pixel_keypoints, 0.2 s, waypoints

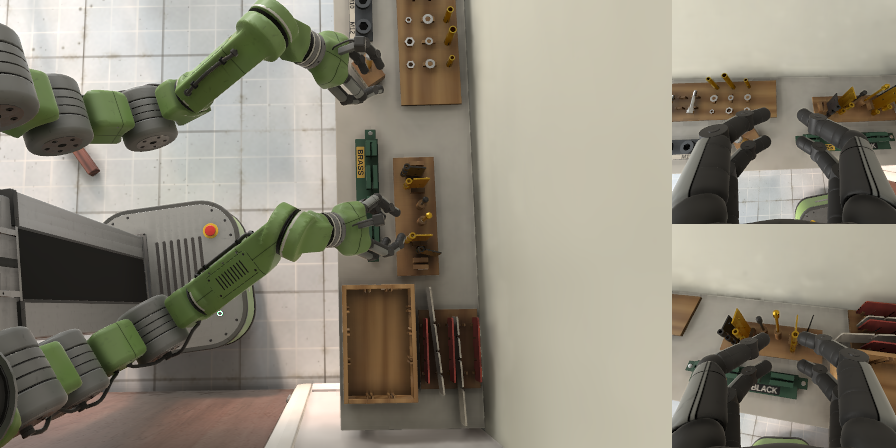R 101 6 1123, 70 -3 72, 18 97 -14, 30, tips 18 -23 146, 18 23 147, -18 23 147, -18 -23 147. L 63 -268 1105, 67 12 73, -4 99 -13, 29, tips 18 22 147, 18 -23 147, -18 -23 147, -18 23 147. Camera 1261, 0 -14 -99

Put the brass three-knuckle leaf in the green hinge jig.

R529506505573493499575523500t500503499i500494498m500494498r500506498 L489251500532297501533269500t500494500i500505500m500505500r500495500
